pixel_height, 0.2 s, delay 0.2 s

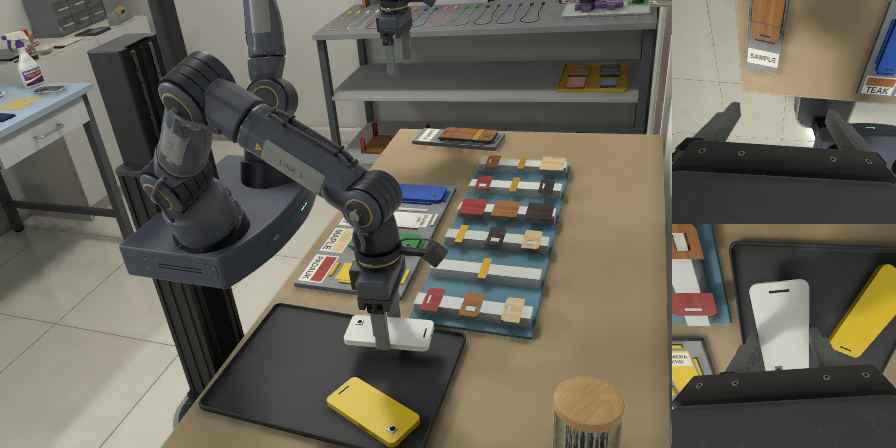R -10 654 799, 0 100 -1, -30 -1 -96, 63. L 90 484 1591, 0 100 0, -38 0 -92, 110. Base. Camera 712, -7 50 86, 99 14 0

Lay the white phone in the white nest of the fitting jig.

R390285069500437501492 L399061229 B500500500
